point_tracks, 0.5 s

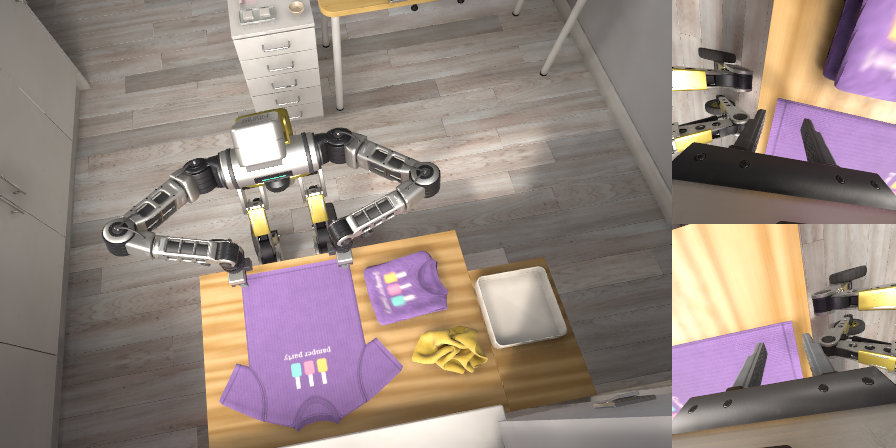R -298 168 1481, 4 40 91, -18 -90 40, 50. L 24 108 1492, 5 40 91, 18 90 -41, 50. Base. Camera 1459, -4 -40 -91
0: (233.7, 262.9, 1.371)
1: (243.9, 285.3, 1.467)
2: (241.7, 264.8, 1.495)
10: (341.1, 242.7, 1.382)
11: (344.3, 266.2, 1.478)
12: (340.3, 246.3, 1.506)
base: (0.000, 0.000, 0.000)

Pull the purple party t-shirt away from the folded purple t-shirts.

0: (235.4, 265.9, 1.387)
1: (245.3, 287.7, 1.483)
2: (243.1, 267.5, 1.511)
10: (341.6, 246.5, 1.399)
11: (344.6, 269.5, 1.494)
12: (340.4, 249.8, 1.522)
